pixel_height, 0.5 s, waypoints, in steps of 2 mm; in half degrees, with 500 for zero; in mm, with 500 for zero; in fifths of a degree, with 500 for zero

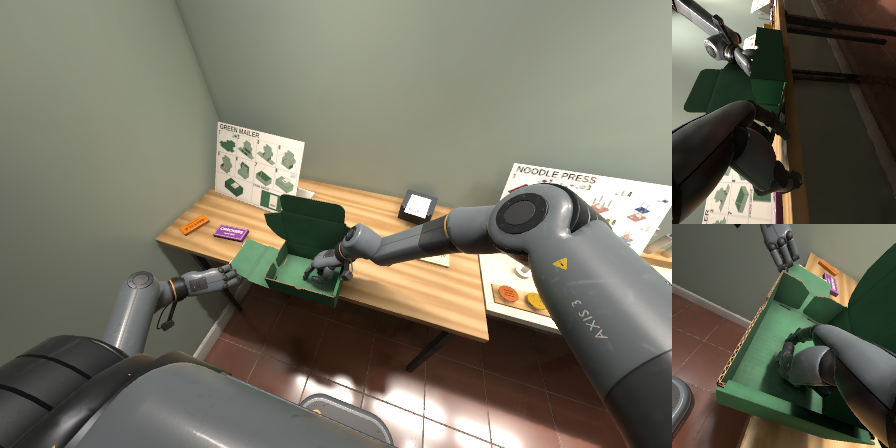R -33 638 348, 3 98 -18, -91 10 41, 0, tips 36 77 94, 30 114 119, 6 40 64, -13 38 60. L -344 641 374, 10 66 74, -98 20 -6, 29, tips 17 -15 124, 26 -77 125, 6 -44 75, -13 -40 67. Head 18 47. Camera 1453, 0 73 68, 100 0 0

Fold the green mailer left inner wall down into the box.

R325283403498500495500t500500500i499494502m500500500r500500500 L232264436484513468501t500500500i501500500m500500500r500501500
